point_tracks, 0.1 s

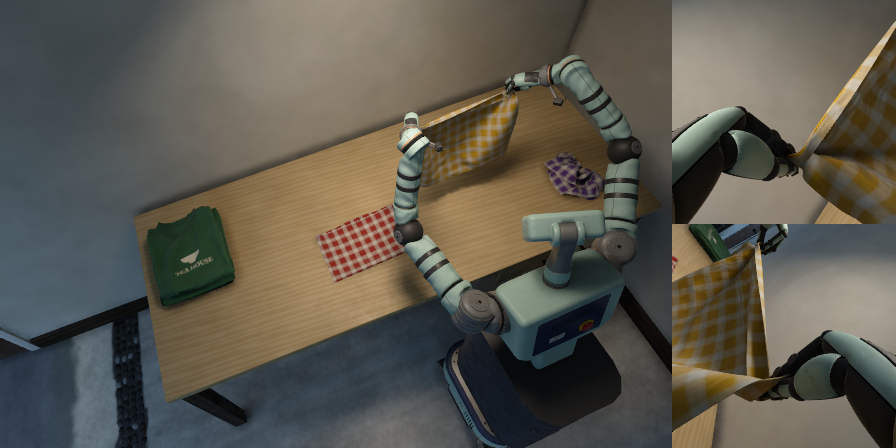R 561 -431 1548, -20 13 97, -96 -21 -17, 0, tips 13 36 105, 19 41 105, 4 39 105. L 237 -301 1506, 8 9 99, 4 99 -9, 0, tips 9 -36 105, 18 -39 104, 3 -41 106. Base. Camera 2394, -9 -50 -86
0: (530.4, 73.9, 1.431)
1: (511.0, 90.8, 1.549)
2: (505.4, 89.2, 1.546)
3: (0.013, 0.036, 0.105)
4: (0.019, 0.041, 0.105)
5: (0.004, 0.039, 0.105)
10: (413.2, 115.5, 1.386)
11: (410.3, 130.5, 1.505)
12: (409.9, 124.4, 1.506)
13: (0.009, -0.036, 0.105)
14: (0.018, -0.039, 0.104)
15: (0.003, -0.041, 0.106)
base: (0.000, 0.000, 0.000)

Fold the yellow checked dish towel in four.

0: (524.9, 70.8, 1.446)
1: (506.7, 86.0, 1.566)
2: (501.2, 84.3, 1.562)
3: (0.017, 0.070, 0.087)
4: (0.014, 0.019, 0.093)
5: (0.005, 0.028, 0.099)
10: (409.4, 111.0, 1.402)
11: (406.8, 125.3, 1.521)
12: (406.5, 119.1, 1.522)
13: (0.017, -0.068, 0.087)
14: (0.014, -0.019, 0.093)
15: (0.004, -0.027, 0.098)
